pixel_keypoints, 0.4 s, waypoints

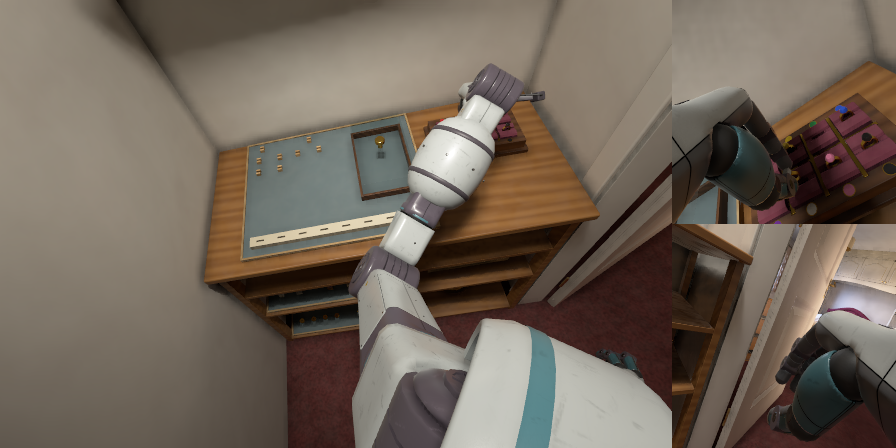R 629 342 828, 32 -4 95, 47 -86 -20, 30, tips 21 33 154, 30 83 155, 6 83 154. L 364 -272 944, 16 45 88, 8 88 -47, 0, tips 22 -42 153, 25 -70 155, 9 -55 79. Base. Camera 1604, -18 -52 -83

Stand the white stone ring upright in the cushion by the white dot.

R783749500753723500766699500t500500500i500500500m500500500 L640300505633355505631347505t501492498i501507498m500500500 B500500500
